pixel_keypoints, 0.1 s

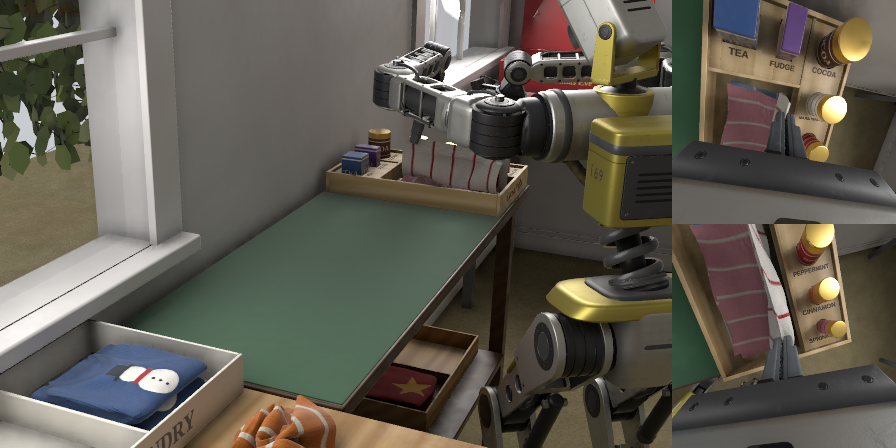R 364 -169 2121, -15 81 57, 45 -46 77, 2. L 189 -205 2193, -16 81 57, 44 -46 77, 2. Base. Camera 678, 1 -94 -34

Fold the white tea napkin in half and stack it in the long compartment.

R668329497654400498656396496 L586312497577377496574381498 B500500500
